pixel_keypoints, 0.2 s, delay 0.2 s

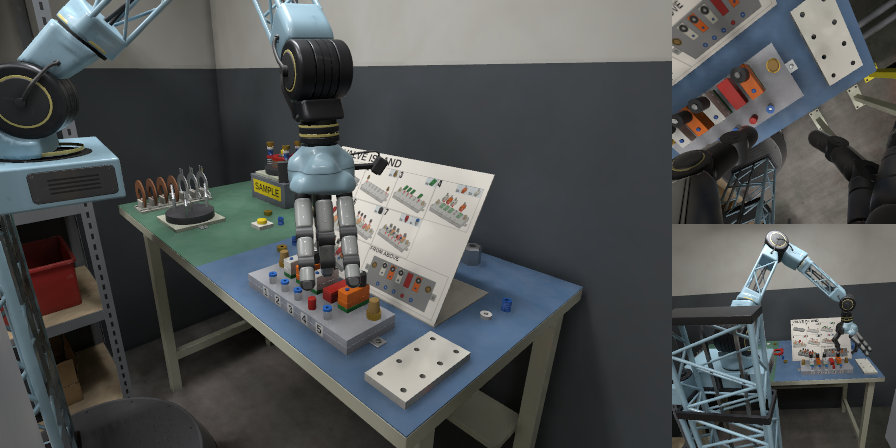R -17 46 666, 4 95 32, 8 32 -95, 60, tips 0 -44 176, 30 123 158, 0 40 178, -30 124 157. Base. Camera 443, 0 -94 -35

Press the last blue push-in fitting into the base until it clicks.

R485391475487492478490517475t500501500i500502498m500501500r500499501 B500500500
